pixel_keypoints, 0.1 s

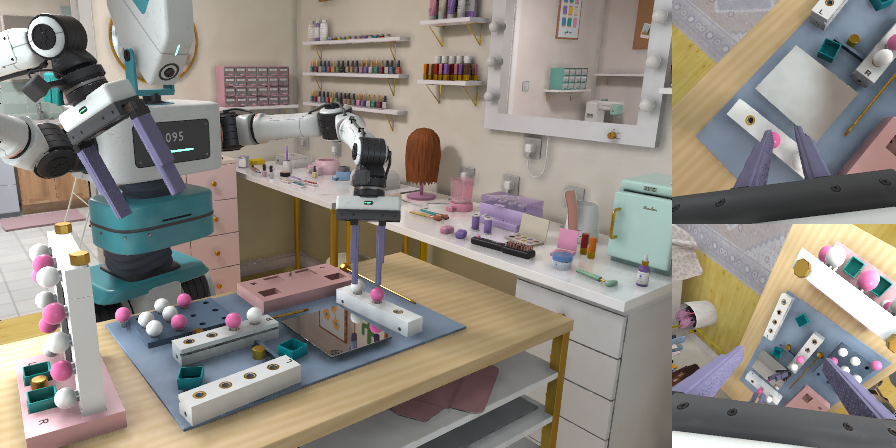R -286 -40 875, 43 88 20, -78 25 58, 128. L 62 111 1161, -4 100 -8, -100 -3 8, 35. Base. Camera 503, 1 -96 -27

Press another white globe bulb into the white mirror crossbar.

R272352500342439500285479500 L505487493488575492518577491 B500500500
